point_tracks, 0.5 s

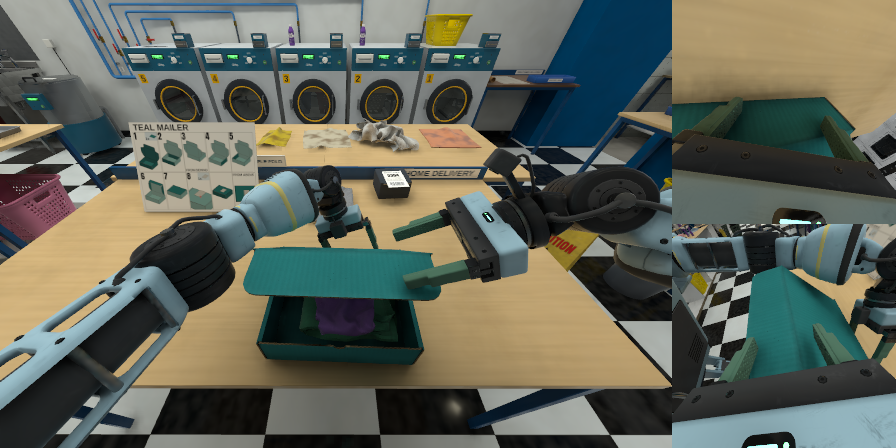R 102 44 320, -89 33 32, 4 -64 76, 78. L 47 76 602, 39 83 41, 91 -28 -30, 110. Base. Head 0 42. Camera 514, 0 -74 -67
0: (500.5, 226.1, 0.282)
1: (414.1, 282.5, 0.283)
2: (399.8, 230.7, 0.358)
10: (335.2, 213.4, 0.553)
11: (376.0, 244.9, 0.583)
12: (330.7, 256.9, 0.621)
base: (0.000, 0.000, 0.000)
head: (-0.001, 0.734)

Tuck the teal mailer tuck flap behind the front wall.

0: (499.7, 237.0, 0.283)
1: (413.1, 292.2, 0.287)
2: (399.6, 237.3, 0.360)
10: (335.2, 213.4, 0.553)
11: (376.0, 245.0, 0.583)
12: (330.7, 256.9, 0.621)
